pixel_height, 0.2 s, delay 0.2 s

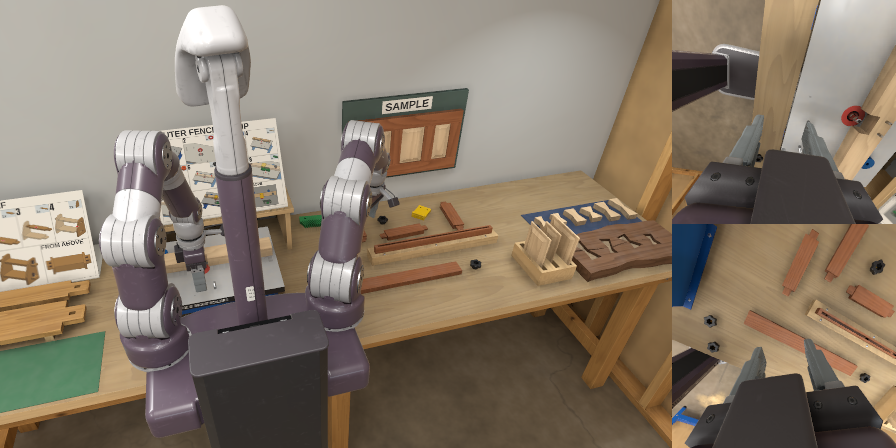R 98 907 1240, -9 99 14, 58 -6 81, 56. L -355 908 966, -1 100 1, -30 -1 95, 56. Base. Camera 1173, 0 60 80, 100 -1 0

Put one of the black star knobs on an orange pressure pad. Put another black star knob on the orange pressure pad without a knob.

R395230238495484493500 L205288225500469499500 B500500500
